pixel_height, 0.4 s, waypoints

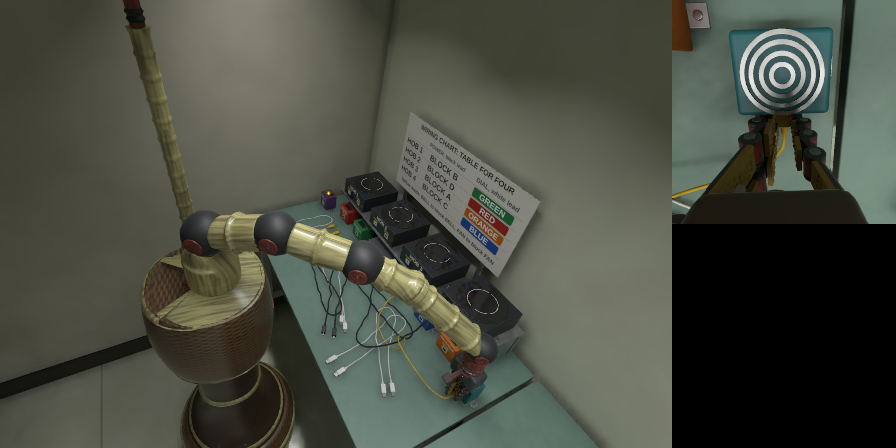R 459 1123 499, 3 100 1, 45 -1 -89, 13. Base. Camera 1164, 4 65 76, 100 -7 0

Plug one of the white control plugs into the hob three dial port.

R453392042500500500537 B500500500
